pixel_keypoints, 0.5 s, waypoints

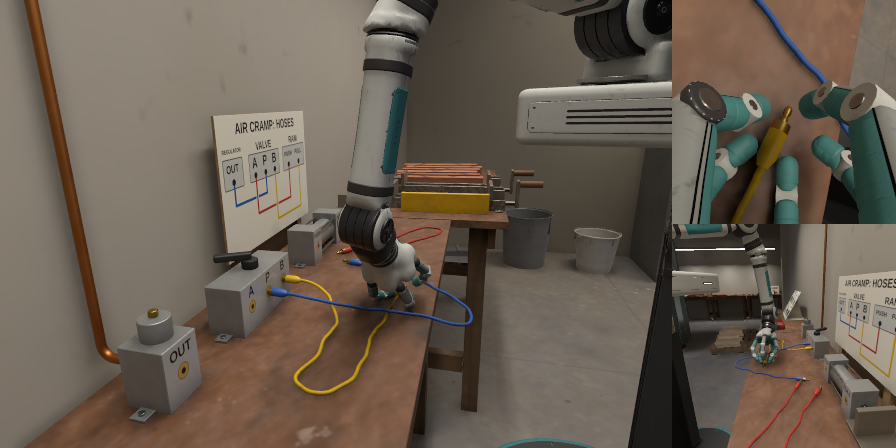R 132 121 870, 34 47 81, 77 36 -53, 42, tips 0 -29 147, 29 -9 147, 18 24 147, -14 24 146, -26 -11 146. Base. Camera 380, -4 -96 -27

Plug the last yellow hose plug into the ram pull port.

R549557504560589491568594517t500527487i466511480m479471480r518472481l531513481 B500500500
